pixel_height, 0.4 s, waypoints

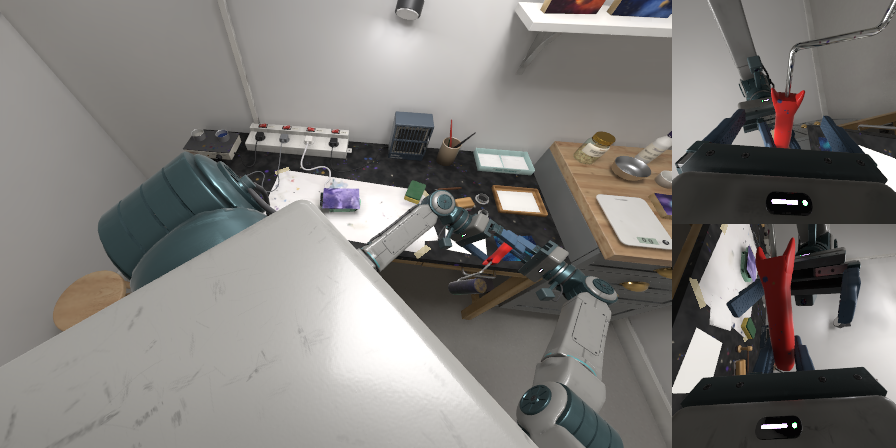R 473 617 362, -61 9 79, -5 -100 7, 25. L 436 614 317, 79 33 -51, -21 94 27, 110. Camera 849, 0 83 56, 100 0 0

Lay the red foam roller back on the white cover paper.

R506237232500500500476 L498251235501501500460
